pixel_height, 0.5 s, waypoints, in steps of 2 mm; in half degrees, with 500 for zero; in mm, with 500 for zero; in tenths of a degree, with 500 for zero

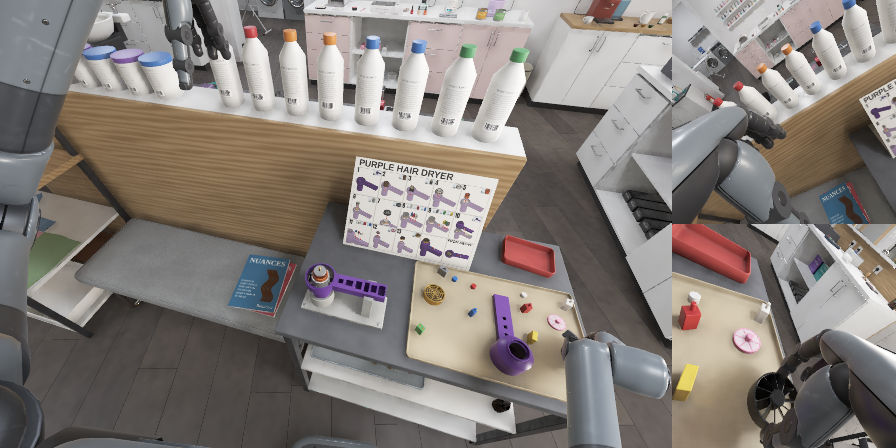R 600 730 213, 1 100 1, 80 -2 59, 33, tips 16 13 124, 26 79 125, 6 45 64, -13 42 57. L -198 154 456, 0 100 0, -10 0 -99, 96, tips 17 13 122, 29 -106 123, 6 -107 125, -18 -107 121. Base. Camera 1625, 0 75 66, 100 0 0

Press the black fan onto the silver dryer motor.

R552339470500468500486t504521497i498480496m500500500r500499500 L202062735 B500500499
